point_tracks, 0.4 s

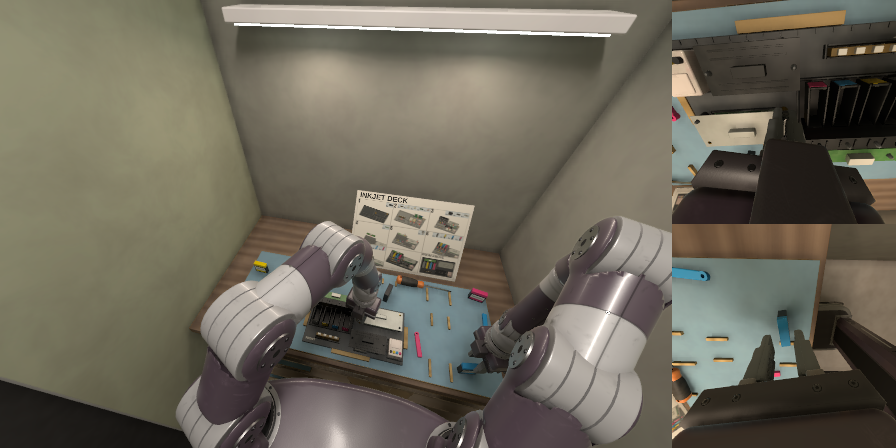R 385 374 673, 0 71 70, -2 70 -71, 30. L 81 305 809, 0 72 69, -89 -32 33, 8. Base. Camera 838, 0 -71 -70
0: (497.0, 344.5, 0.589)
1: (473.3, 351.0, 0.691)
2: (480.3, 371.1, 0.656)
10: (362.9, 297.8, 0.726)
11: (356.1, 314.7, 0.814)
12: (363.8, 318.5, 0.805)
base: (0.000, 0.000, 0.000)

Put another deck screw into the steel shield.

0: (497.1, 344.6, 0.589)
1: (473.3, 351.0, 0.691)
2: (480.4, 371.1, 0.656)
10: (363.0, 297.8, 0.726)
11: (354.0, 313.7, 0.816)
12: (366.0, 319.5, 0.802)
